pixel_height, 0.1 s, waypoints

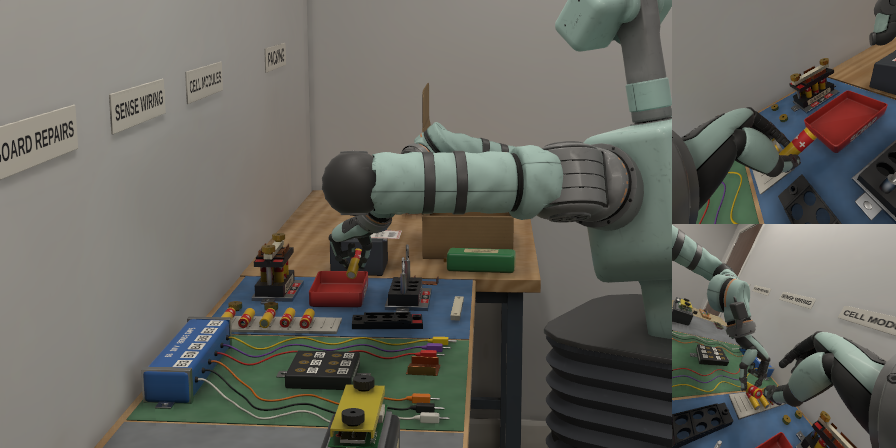R 87 386 2010, -24 77 -60, -72 -55 -42, 19, tips 13 17 104, 13 61 105, 5 37 62. L 22 482 1927, 14 90 42, 97 -3 -26, 5, tips 13 -27 104, 13 -52 105, 5 -37 55. Base. Camera 588, 0 21 98, 100 2 0

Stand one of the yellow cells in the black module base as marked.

R386203196500501499499t500500500i500500500m501500500 L369242134535511491495t501489497i501511497m500499498 B500500499
